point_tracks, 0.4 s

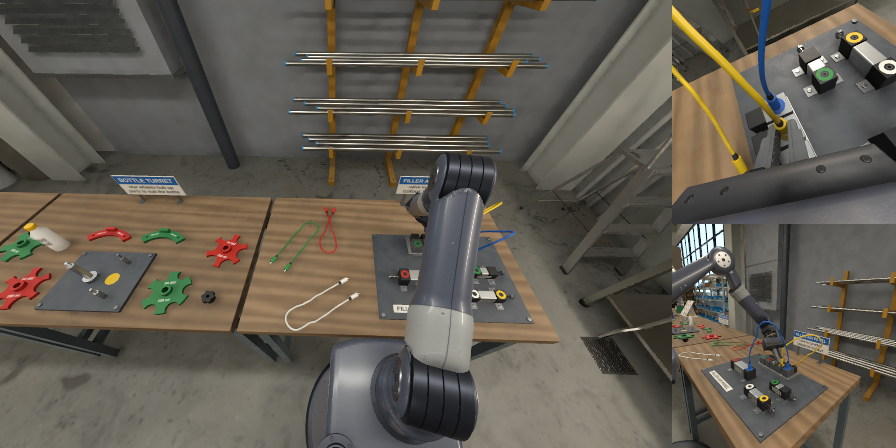R 434 64 851, 70 57 44, -21 74 -64, 13. Base. Head 4 50. Camera 767, 0 -64 -77
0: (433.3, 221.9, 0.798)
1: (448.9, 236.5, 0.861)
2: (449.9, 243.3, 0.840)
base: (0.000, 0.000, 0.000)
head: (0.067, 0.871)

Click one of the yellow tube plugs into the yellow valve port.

0: (434.0, 223.2, 0.802)
1: (448.2, 239.4, 0.864)
2: (448.8, 243.5, 0.851)
